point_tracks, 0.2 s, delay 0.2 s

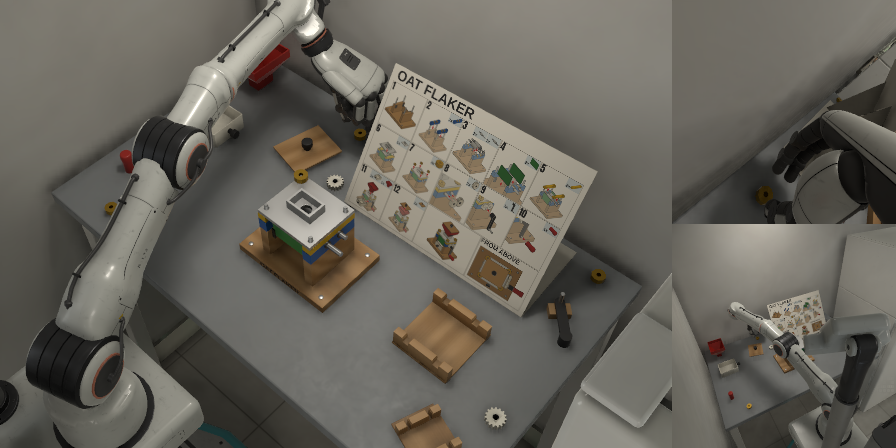R 50 -223 1701, 2 63 78, 92 30 -26, 35, tips 21 39 177, 33 94 178, 9 95 178, -14 58 94, -31 55 84. Base. Camera 2101, -2 -63 -78
0: (359.2, 72.4, 1.608)
1: (346.9, 113.3, 1.708)
2: (371.0, 120.2, 1.693)
3: (0.021, 0.039, 0.177)
4: (0.033, 0.094, 0.178)
5: (0.009, 0.095, 0.178)
6: (-0.014, 0.058, 0.094)
7: (-0.031, 0.055, 0.084)
base: (0.000, 0.000, 0.000)

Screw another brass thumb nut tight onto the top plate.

0: (359.6, 75.1, 1.613)
1: (347.6, 115.6, 1.714)
2: (371.5, 122.4, 1.699)
4: (0.033, 0.095, 0.178)
7: (-0.030, 0.055, 0.084)
